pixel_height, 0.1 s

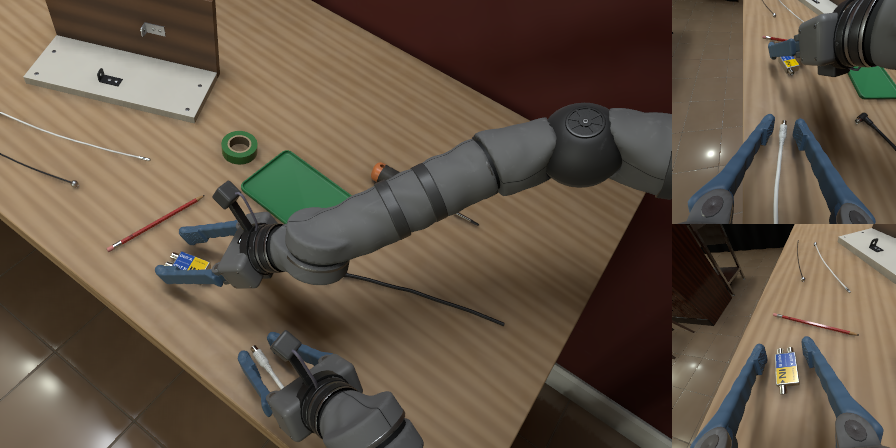R -146 758 460, -77 59 26, 32 0 95, 56. L -14 758 311, -47 64 61, 79 0 62, 30. Camera 796, 9 81 57, 99 -11 0

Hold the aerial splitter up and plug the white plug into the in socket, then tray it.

R180256032500502499500 L262355031500500500500
